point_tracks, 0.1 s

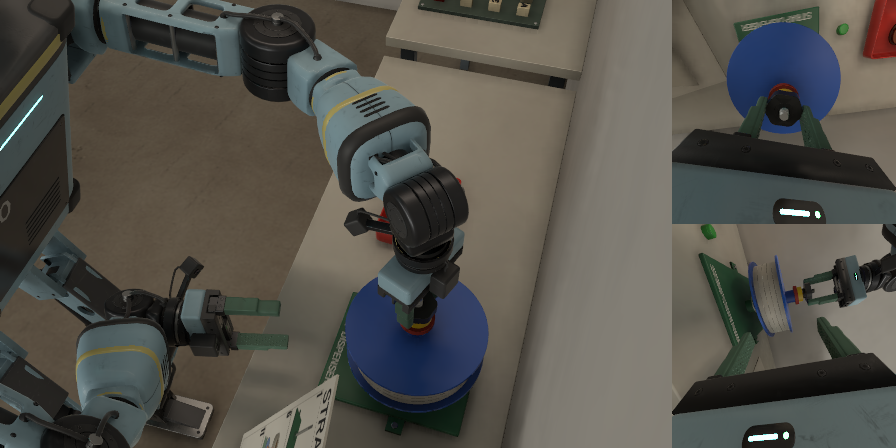R -84 143 1023, 100 2 -9, -6 -59 -81, 88. L 107 103 949, 6 59 81, 65 -64 42, 46. Base. Camera 1020, -5 -59 -81
0: (191.3, 321.7, 1.034)
1: (279.5, 342.3, 1.067)
2: (269.8, 305.6, 0.980)
10: (421.1, 251.3, 0.852)
11: (432.4, 285.3, 0.963)
12: (401.9, 319.9, 0.935)
base: (0.000, 0.000, 0.000)

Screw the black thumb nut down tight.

0: (191.4, 322.0, 1.034)
1: (279.6, 342.6, 1.067)
2: (270.0, 305.9, 0.980)
10: (421.1, 251.3, 0.852)
11: (434.9, 282.6, 0.965)
12: (399.3, 322.9, 0.933)
